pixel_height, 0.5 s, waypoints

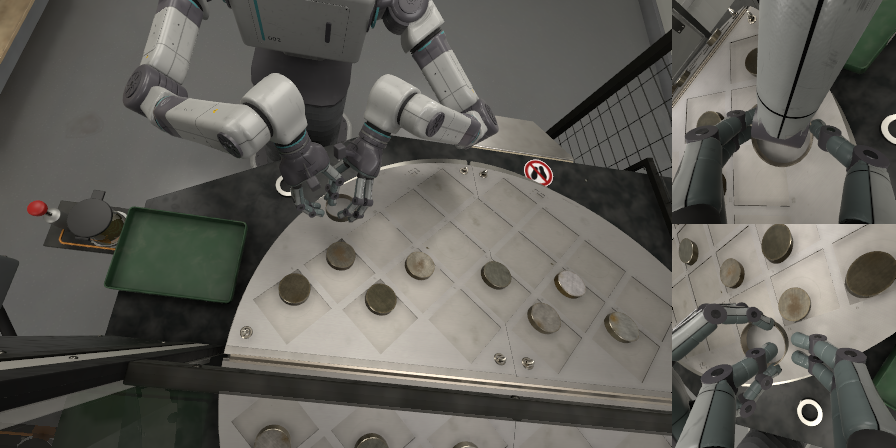R 45 645 257, 41 84 -36, -86 22 -47, 14, tips 0 -16 145, 12 16 146, -12 16 146. L 77 666 266, -36 69 -63, -50 43 75, 55, tips 0 37 145, 12 -30 146, -12 -40 146. Camera 880, 10 94 31, 99 -11 0

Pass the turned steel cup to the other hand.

R324207224t500500500i500498500m500498500 L338203214500500500485t500483497i500509497m500520497
